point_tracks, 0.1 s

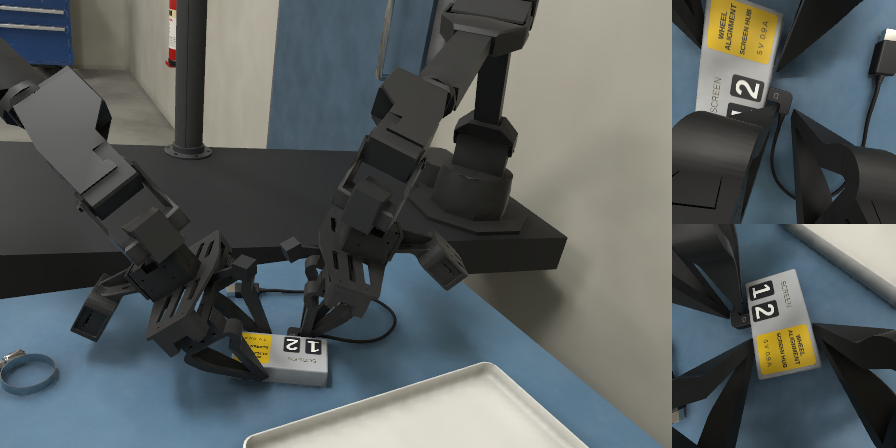R -75 122 532, 54 75 38, 2 43 -90, 55. L -25 106 573, -37 83 41, -3 -45 89, 14. Camera 363, 14 -89 -43
0: (174.6, 259.7, 0.486)
1: (260.0, 327.5, 0.565)
2: (251.6, 378.0, 0.498)
10: (356.0, 229.5, 0.524)
11: (310.7, 315.9, 0.588)
12: (310.4, 336.3, 0.558)

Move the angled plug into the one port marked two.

0: (174.1, 262.1, 0.489)
1: (258.7, 326.0, 0.573)
2: (249.3, 384.1, 0.496)
10: (362.3, 215.4, 0.517)
11: (315.3, 304.5, 0.581)
12: (315.4, 324.5, 0.551)
